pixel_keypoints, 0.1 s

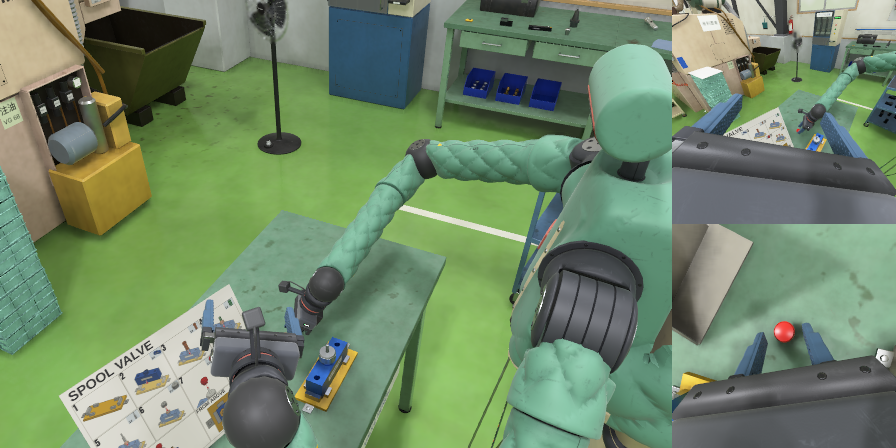R -129 297 1485, -50 69 52, -1 -60 80, 50. L -129 134 820, -20 -43 88, 95 13 28, 110. Base. Camera 1169, 1 -80 -60

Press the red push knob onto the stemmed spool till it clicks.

R471625505448681504451652504 L420710500 B500500500
